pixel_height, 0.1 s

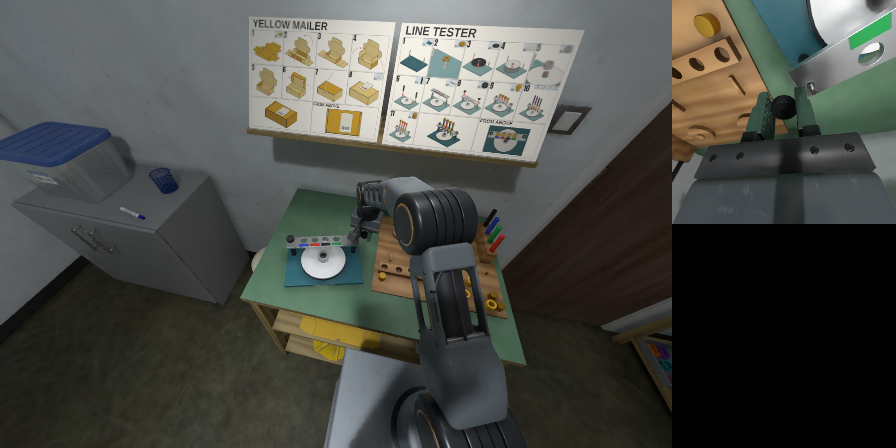R 100 641 525, 0 100 -1, -94 0 34, 27. Base. Camera 774, 0 74 67, 100 0 0

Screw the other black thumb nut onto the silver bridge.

R356231135500476500489 B500500500
